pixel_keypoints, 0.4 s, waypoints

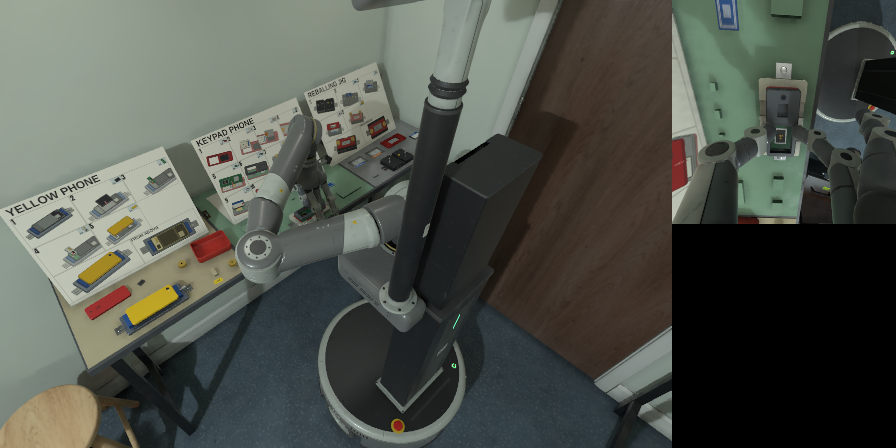R -89 -68 1191, 0 70 72, 68 53 -51, 20, tips 0 -23 176, 30 100 173, 0 21 179, -30 101 174. Base. Camera 859, 0 -70 -72

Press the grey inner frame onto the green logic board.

R471428502470467498476472505t500505498i500500500m500491497r500500500
